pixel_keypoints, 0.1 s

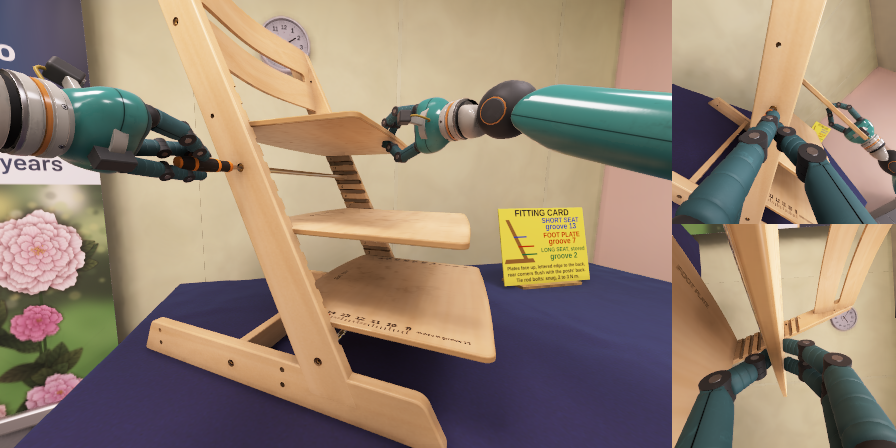R 108 -182 566, -51 -13 85, 2 -99 -14, 3, tips 0 -16 145, 12 4 146, -12 4 145. L -176 -97 361, 36 -10 93, 76 -55 -35, 0, tips 0 -9 148, 12 -13 157, -12 -36 158. Base. Head -4 8. Camera 362, 0 -99 -13

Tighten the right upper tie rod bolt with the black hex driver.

R599352503551373502551361503t500531482i500477486m500478487 L263367518372388513362400513t500463468i500488501m500566479
